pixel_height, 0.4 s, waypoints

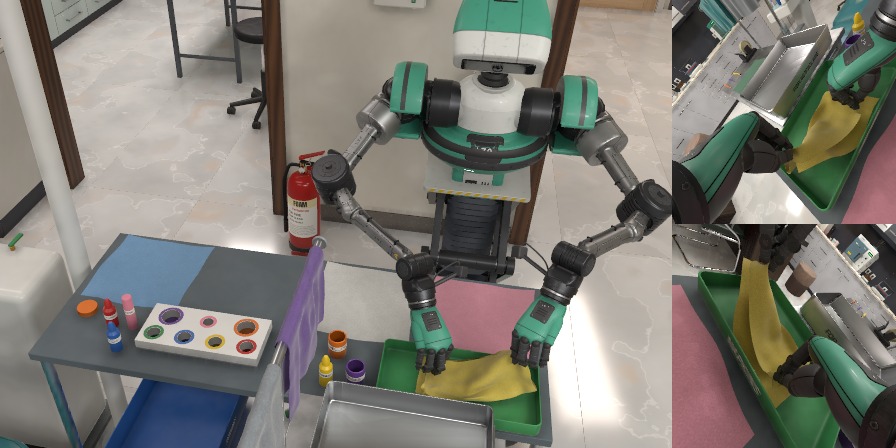R 224 1094 988, 2 100 -2, 32 -3 -95, 0, tips 13 48 123, 22 47 125, 6 53 127, -13 47 122, -28 49 110. L 379 1003 930, 0 100 -1, 66 1 75, 0, tips 16 -45 124, 21 -58 128, 4 -49 125, -13 -47 121, -28 -49 110. Base. Camera 1115, 0 59 81, 100 -1 0

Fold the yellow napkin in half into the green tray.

R435365016501500500500t508538475i495477487m499483490r500500500l500500500 L526355117500499500500t499493497i499514496m500503499r500500500l500500500 B500500500
